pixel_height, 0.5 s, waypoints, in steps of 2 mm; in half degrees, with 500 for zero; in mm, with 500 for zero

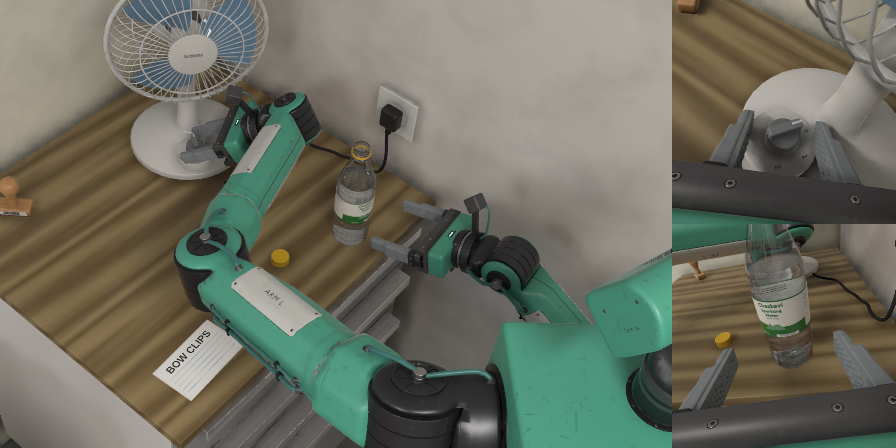R 196 1177 1028, -80 25 54, 56 1 83, 91. L -150 1209 1220, -84 52 18, 21 0 98, 56. Camera 2150, 6 75 65, 100 -8 0

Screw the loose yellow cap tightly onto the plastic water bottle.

R394224486 L214142482501497491501
